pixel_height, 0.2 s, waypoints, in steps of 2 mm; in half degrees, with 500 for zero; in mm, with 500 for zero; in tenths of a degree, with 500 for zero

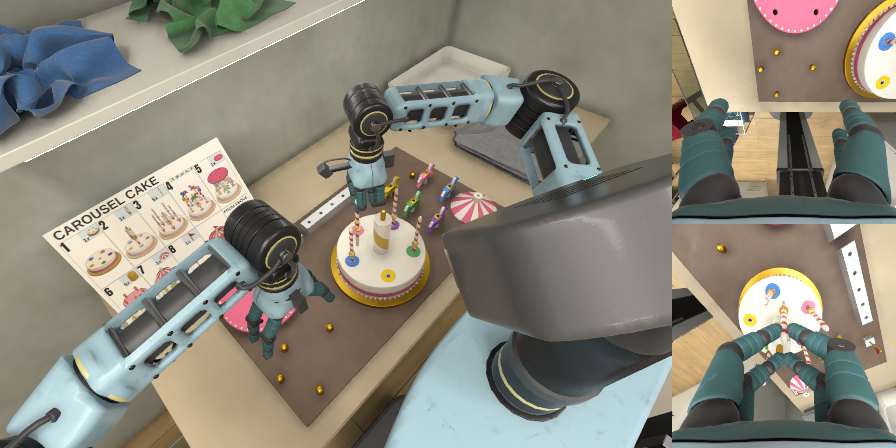R 29 557 491, -1 100 1, -25 -1 97, 2, tips 18 -8 130, 19 10 130, -19 5 130, -19 -6 130. L -103 545 239, 0 100 0, 72 0 69, 112, tips 19 66 131, 19 -66 131, -19 -66 131, -19 66 131. Base. Camera 1664, -5 79 61, 100 6 0

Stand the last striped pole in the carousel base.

R388217554499500499498t500509496i500485493m500487493r500513493 L292315559500500500500 B500500500
